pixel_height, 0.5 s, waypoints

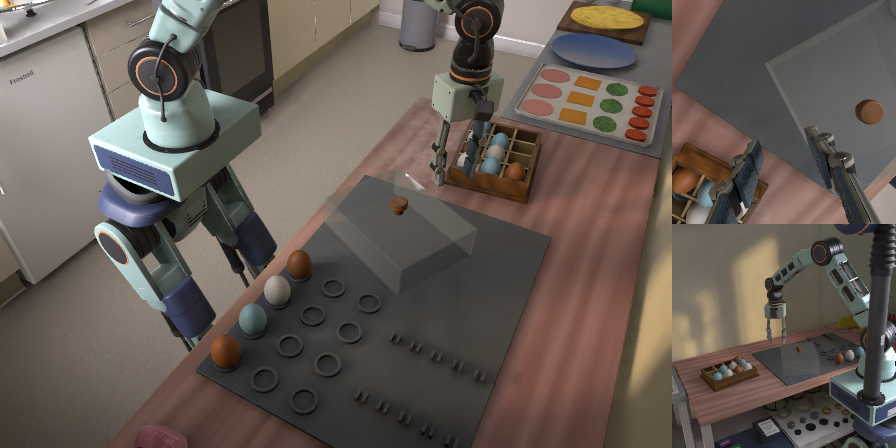R 216 578 785, 2 100 -1, -93 1 -37, 52. Base. Camera 720, 0 67 74, 100 0 0

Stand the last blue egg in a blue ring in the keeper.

R371212135500500501500 B500500500
